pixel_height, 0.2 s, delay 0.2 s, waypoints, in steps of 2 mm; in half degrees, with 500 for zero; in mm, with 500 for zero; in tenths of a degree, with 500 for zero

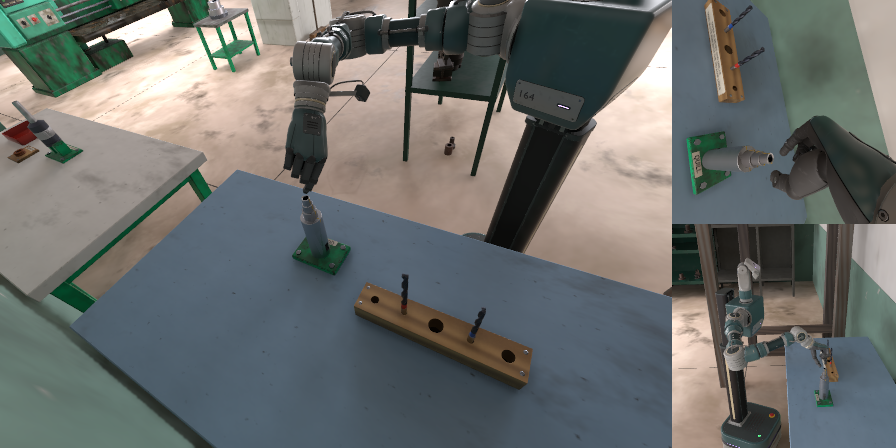R -118 409 484, -41 91 -8, 17 -1 -99, 13, tips 15 27 124, 15 67 125, 6 44 74, -10 40 66, -21 39 60. Base. Camera 1431, -10 75 66, 99 13 0

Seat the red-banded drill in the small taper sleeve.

R305181510500500500582t500461499i508538499m499556551r500500500l500500500 B500499500
